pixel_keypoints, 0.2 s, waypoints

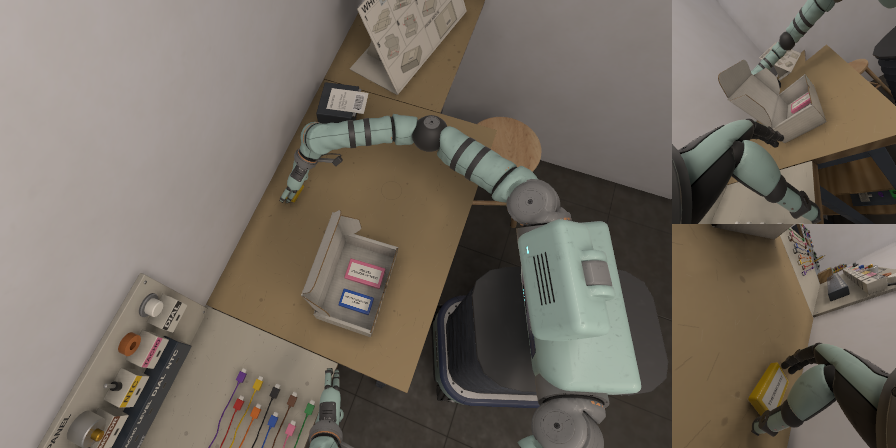R -124 -104 1275, -22 20 96, -50 82 -28, 71, tips 13 -2 105, 18 81 106, 3 84 105. L 2 385 975, 12 20 97, 10 97 -21, 81, tips 12 10 103, 17 -89 104, 4 -89 105. Base. Camera 1977, -8 -37 -93

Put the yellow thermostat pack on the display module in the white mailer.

R464430505465432504450464506t500504500i500496500m500495500 L492771500t500500500i501501500m500500500 B500500500
